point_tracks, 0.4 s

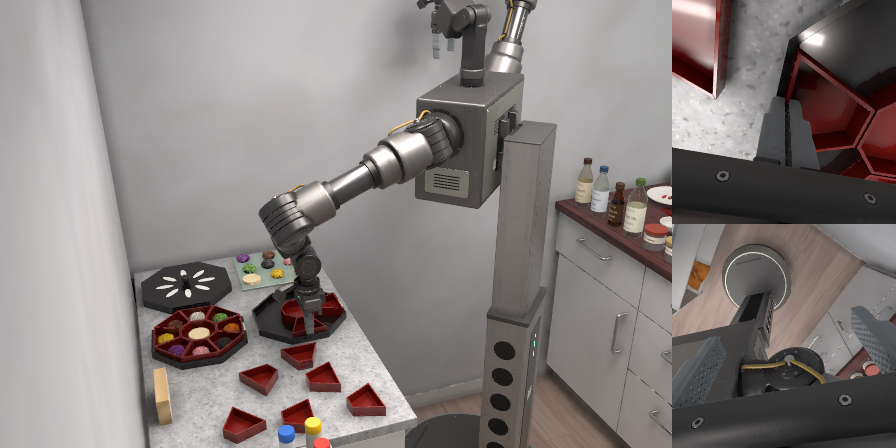R 326 -523 2057, 3 91 42, 48 -38 79, 110. L -73 286 1869, 3 91 42, -30 -39 87, 2. Base. Camera 1936, -3 -91 -42
0: (444.5, 8.4, 2.006)
1: (435.2, 53.8, 2.006)
2: (450.5, 45.8, 2.108)
10: (306.3, 289.6, 1.818)
11: (307.4, 325.4, 1.878)
12: (309.5, 329.6, 1.859)
base: (0.000, 0.000, 0.000)

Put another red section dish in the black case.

0: (444.4, 8.4, 2.006)
1: (435.0, 53.8, 2.006)
2: (450.4, 45.8, 2.108)
10: (306.3, 290.0, 1.819)
11: (306.7, 324.5, 1.884)
12: (310.1, 331.2, 1.854)
